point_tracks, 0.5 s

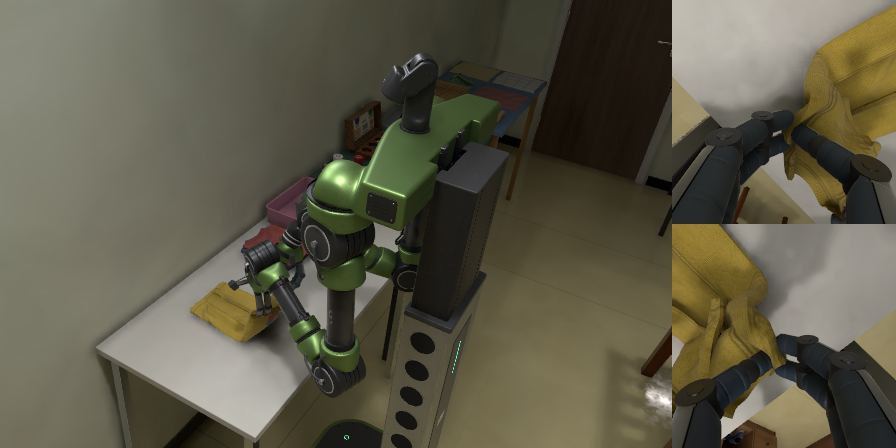R -134 183 1843, 3 86 50, 93 -21 30, 0, tips 0 -14 143, 12 1 145, -12 -2 144. L -208 246 1748, 2 87 50, -34 -46 82, 0, tips 0 14 144, 12 0 146, -12 -1 145. Base. Camera 1328, 8 -83 -55
0: (286.9, 250.5, 1.783)
1: (286.7, 285.2, 1.840)
2: (293.1, 283.6, 1.846)
3: (0.000, -0.014, 0.143)
4: (0.012, 0.001, 0.145)
5: (-0.012, -0.002, 0.144)
10: (257.8, 275.1, 1.689)
11: (260.5, 308.1, 1.757)
12: (262.2, 312.2, 1.740)
13: (0.000, 0.014, 0.144)
14: (0.012, 0.000, 0.146)
15: (-0.012, -0.001, 0.145)
base: (0.000, 0.000, 0.000)

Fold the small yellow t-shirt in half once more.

0: (264.7, 237.7, 1.808)
1: (268.0, 273.0, 1.862)
2: (274.5, 271.4, 1.866)
3: (0.000, 0.004, 0.134)
4: (0.012, -0.014, 0.137)
5: (-0.012, -0.014, 0.137)
10: (236.4, 262.3, 1.711)
11: (242.6, 296.5, 1.775)
12: (244.4, 299.9, 1.758)
13: (0.000, -0.006, 0.134)
14: (0.012, 0.018, 0.137)
15: (-0.012, 0.014, 0.137)
